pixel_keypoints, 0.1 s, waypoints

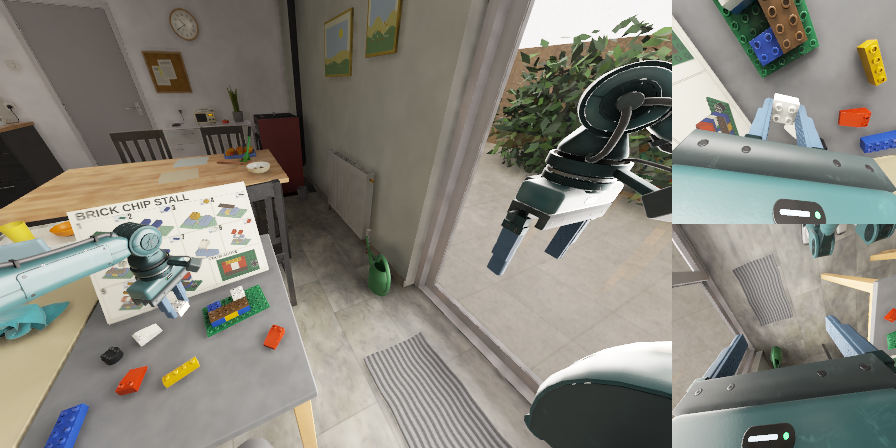R 291 49 339, 0 84 54, -95 16 -25, 110. L -395 205 558, 0 84 54, -13 54 -84, 31. Base. Camera 539, 0 -84 -54

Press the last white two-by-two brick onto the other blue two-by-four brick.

R735435500 L349559535357618546374604515 B500501500
